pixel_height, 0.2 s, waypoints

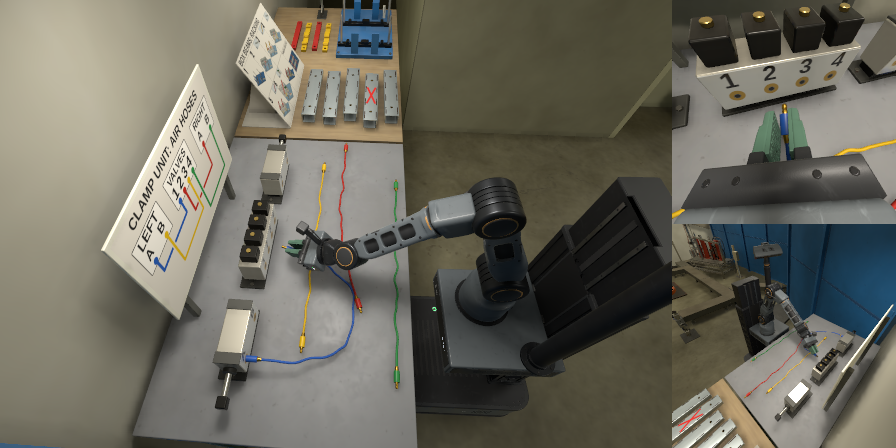R -129 845 499, -84 43 34, 28 -20 94, 13. Base. Camera 924, -1 82 57, 100 2 0

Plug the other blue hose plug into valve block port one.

R290260077503483497487 B500500500
